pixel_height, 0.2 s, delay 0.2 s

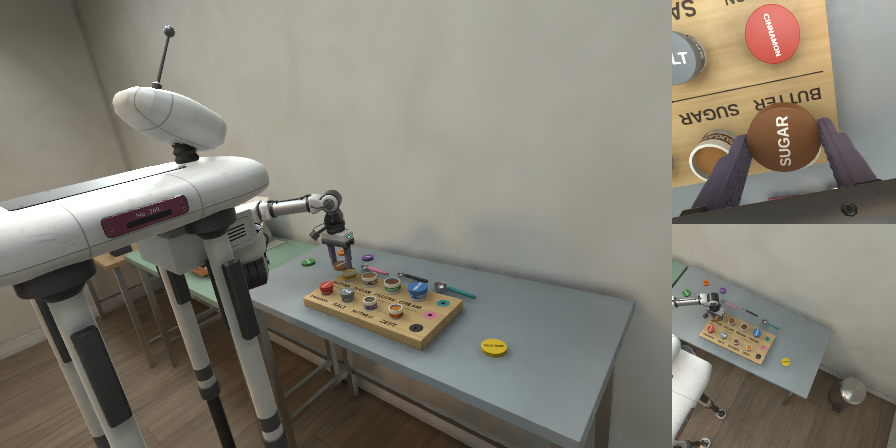R -69 538 1218, 0 100 -1, -74 0 67, 58. Base. Camera 649, -5 31 95, 99 16 0

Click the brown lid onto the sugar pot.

R364262114500500499489 B500500500
